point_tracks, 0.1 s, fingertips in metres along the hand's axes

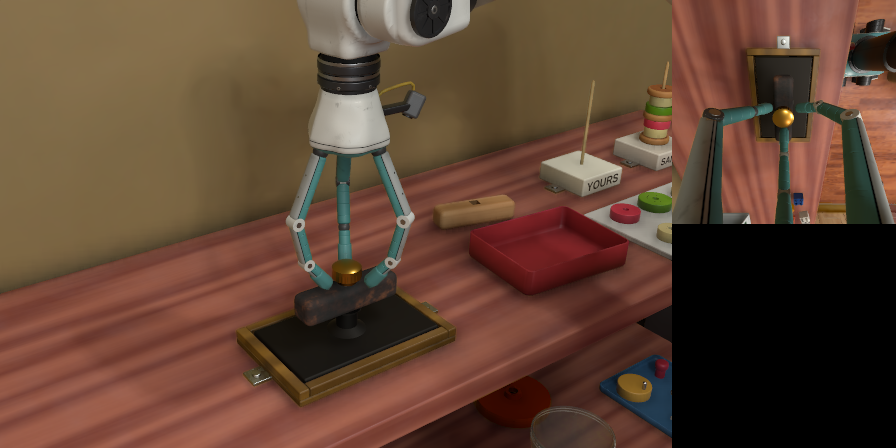R 12 50 865, 0 89 45, 7 45 -89, 40, tips 0 -27 200, 23 13 199, -23 13 200. Camera 526, 0 -89 -45
0: (347.0, 165.3, 0.811)
1: (343.9, 256.1, 0.891)
2: (348.8, 284.3, 0.838)
3 thumb: (0.000, -0.027, 0.200)
4 index: (0.023, 0.013, 0.199)
5 middle: (-0.023, 0.013, 0.200)

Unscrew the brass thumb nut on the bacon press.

0: (347.3, 165.4, 0.810)
1: (360.3, 258.0, 0.887)
2: (331.7, 282.5, 0.841)
3 thumb: (0.000, -0.026, 0.200)
4 index: (0.023, 0.014, 0.199)
